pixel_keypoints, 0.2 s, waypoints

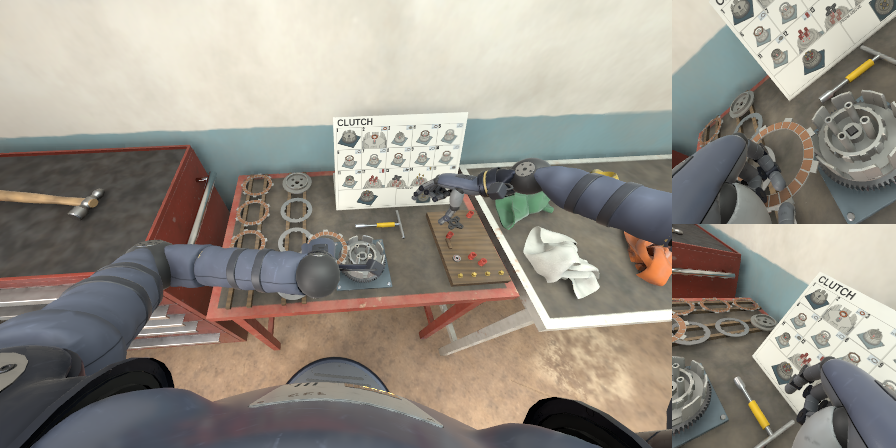R 250 -43 653, -35 63 70, -62 -71 33, 54, tips 15 0 124, 15 94 125, 6 44 74, -10 40 66, -21 39 60. L -22 110 618, 0 58 82, 7 81 -58, 6, tips 18 -32 107, 18 -60 108, 6 -45 63, -10 -43 56, -22 -42 51. Base. Camera 1475, 0 -58 -82

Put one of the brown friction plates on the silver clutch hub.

R622423499600488502582463497t500500500m500499499r500500500l501500500 L525526515521567516520557509t501492496i502509495m500500500r500500500l501500500 B500500500
